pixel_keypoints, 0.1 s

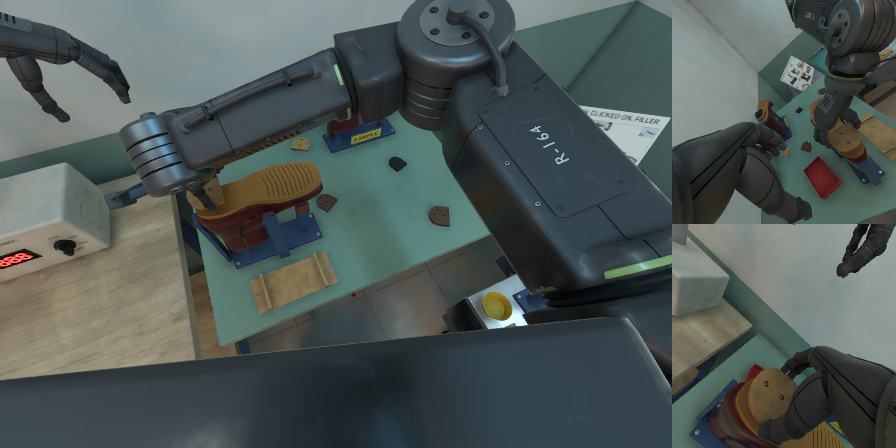R -227 -61 482, -1 48 88, -39 -81 43, 62, tips 13 3 105, 20 77 105, 6 78 105, -9 35 48, -18 35 43. L -339 -167 381, 0 49 87, -84 47 -26, 66, tips 13 0 105, 18 -79 105, 3 -79 105, -10 -79 102, -23 -79 90. Base. Head -5 61. Camera 662, 0 -49 -87

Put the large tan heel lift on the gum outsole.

R336371500374469507367426493t501521499i499490500m500491499r500500500l500500500 L166165499221337498291303501t500501500i500499500m500500500r500500500l500499499 B500500500
